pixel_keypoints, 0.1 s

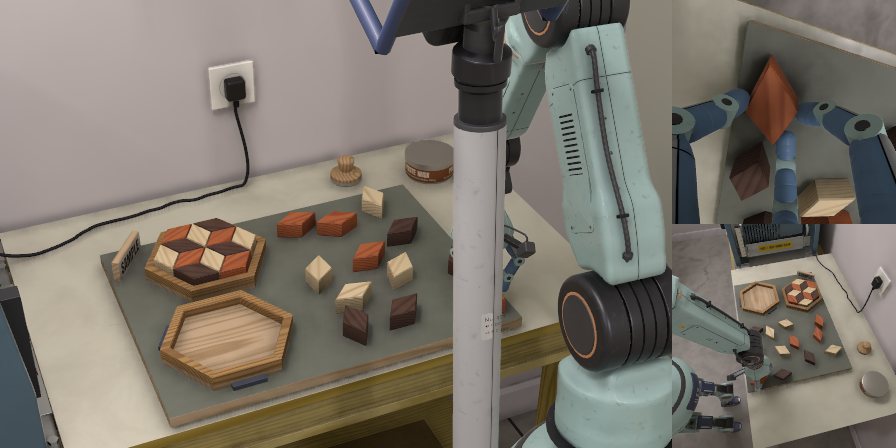R 224 97 1756, 2 84 55, -99 10 -13, 35, tips 0 -39 148, 15 11 147, -15 11 147. Base. Camera 1111, -1 -83 -55

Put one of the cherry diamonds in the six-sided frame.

R645498501652591500629595502t500505498i493494496m507494496
